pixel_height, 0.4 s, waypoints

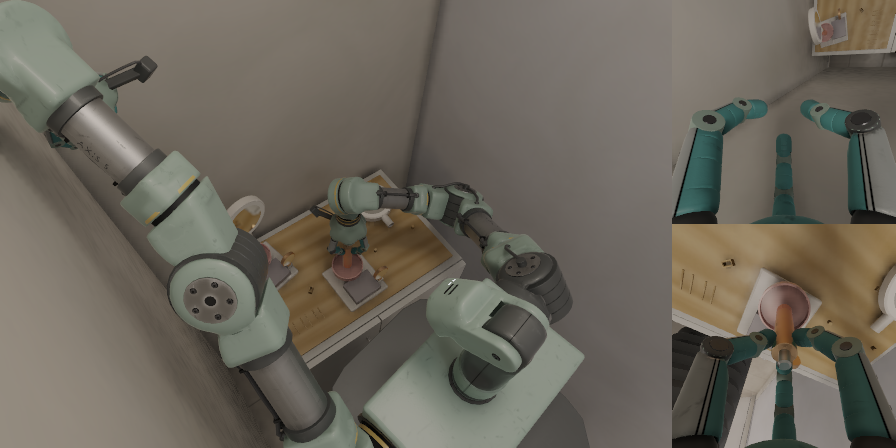R 14 1102 595, 0 100 0, 83 0 56, 18, tips 0 -17 146, 15 9 146, -14 9 146. L -322 493 452, -13 89 43, 84 34 -43, 40, tips 0 28 147, 24 -14 146, -24 -14 147. Base. Camera 1265, -1 86 52, 100 2 0

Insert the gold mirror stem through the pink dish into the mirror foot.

R347248152500536500485t500523486i470484477m530482476 L107129772500500500501i500500500m500500500 B500500500
